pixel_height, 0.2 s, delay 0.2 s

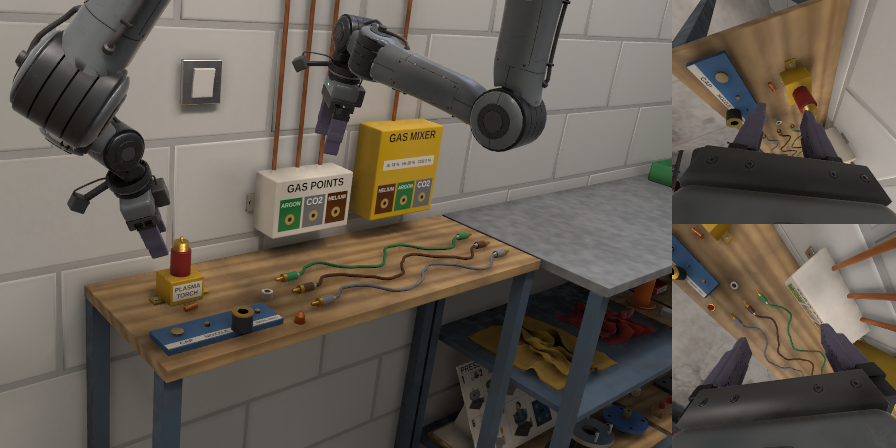R 19 337 1389, -15 98 10, -19 -13 97, 94. L -253 481 1133, 23 88 42, -28 -36 89, 48. Base. Camera 636, 4 35 94, 99 -11 0

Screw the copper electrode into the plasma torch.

R326137298 L186272076486446459469 B500500500
